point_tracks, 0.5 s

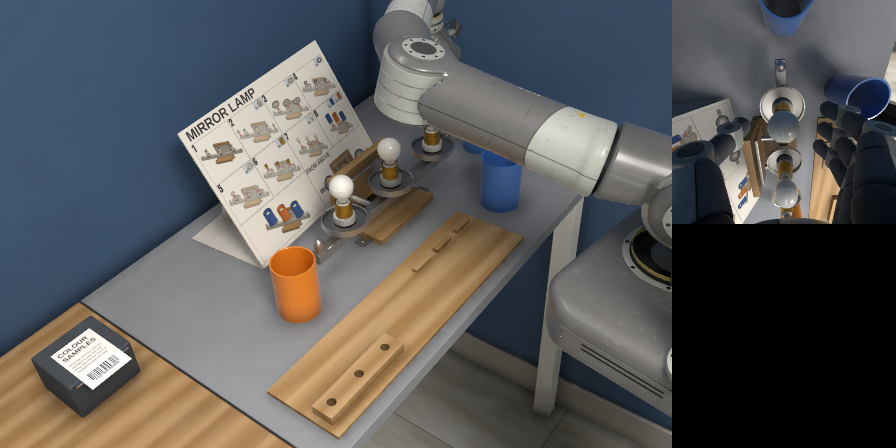R 192 -228 1507, 12 79 60, 71 36 -61, 92, tips 0 -58 176, 30 56 178, 0 57 178, -30 55 178. Base. Camera 948, -9 -78 -62
0: (427.8, 54.0, 1.435)
1: (409.1, 102.2, 1.541)
2: (452.8, 116.8, 1.473)
3: (0.000, -0.058, 0.176)
4: (0.030, 0.056, 0.178)
5: (0.000, 0.057, 0.178)
6: (-0.030, 0.055, 0.178)
base: (0.000, 0.000, 0.000)

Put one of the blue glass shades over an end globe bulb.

0: (430.8, 24.7, 1.406)
1: (408.2, 78.8, 1.504)
2: (460.6, 85.7, 1.453)
3: (0.000, -0.059, 0.176)
6: (-0.030, 0.056, 0.178)
